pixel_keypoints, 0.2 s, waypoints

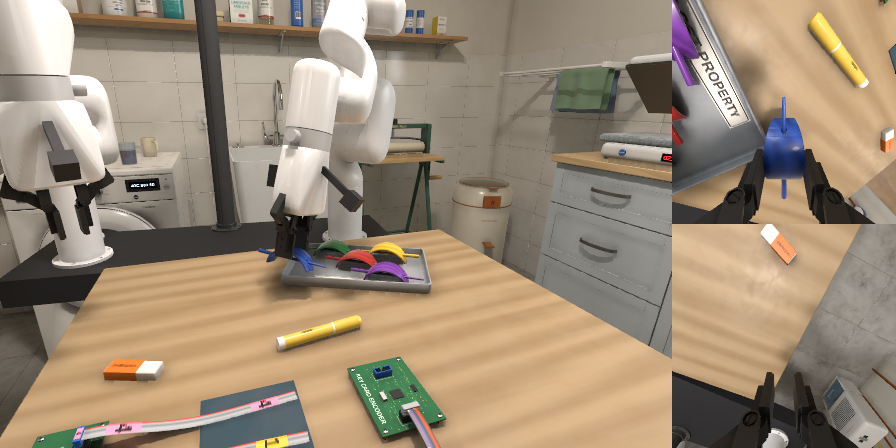R -361 -9 502, 2 94 33, -74 23 -63, 20. L -71 28 610, -15 98 12, -41 5 -91, 39. Camera 309, 0 -95 -32

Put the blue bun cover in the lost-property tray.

R211352504251483500216492499 L478414510467525539479515522
